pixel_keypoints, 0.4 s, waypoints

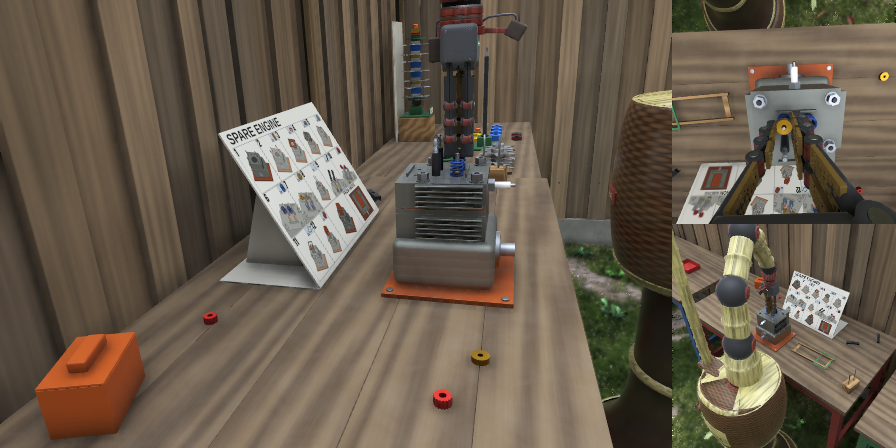R 201 -132 820, 7 94 33, -30 34 -89, 20. Base. Camera 381, -7 -94 -33

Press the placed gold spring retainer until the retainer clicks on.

R623260499623371507620380490
